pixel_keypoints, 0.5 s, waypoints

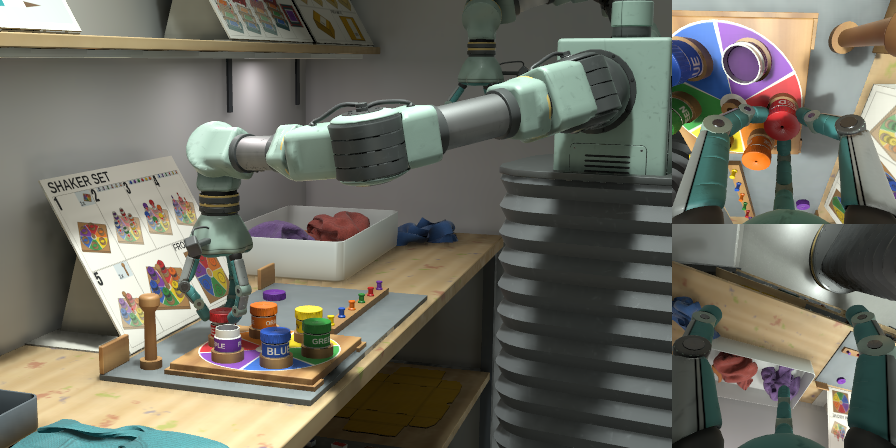R 304 -203 2088, 0 99 16, -50 14 -86, 142, tips 0 -82 147, 71 41 147, -71 41 147. L -171 131 1478, 0 99 16, -98 4 -20, 35, tips 0 23 146, 23 -14 145, -23 -13 146. Base. Camera 447, 0 -99 -16

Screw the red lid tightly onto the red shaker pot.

R643270500655352500627359500 L385517502381630517390639486t501479490i474517485m526514486 B500500500
